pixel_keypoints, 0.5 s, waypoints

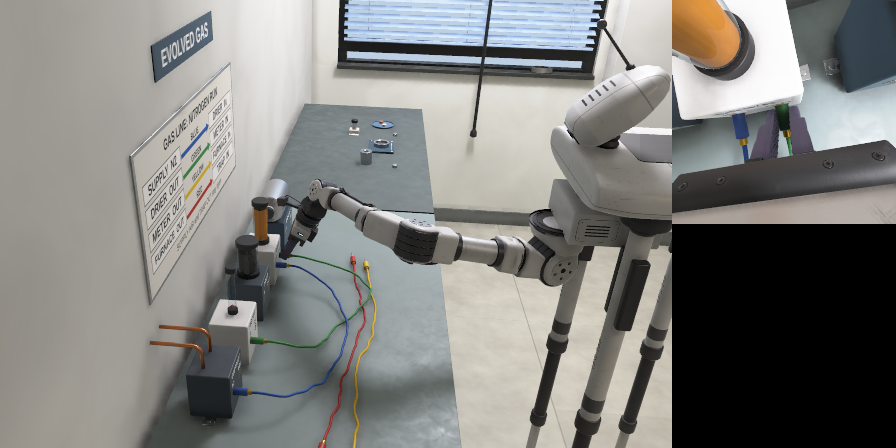R -144 83 1792, -49 76 43, 9 -45 89, 15. Base. Camera 1812, 2 -89 -46

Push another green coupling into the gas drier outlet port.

R469495500447549495451535505 B500500500
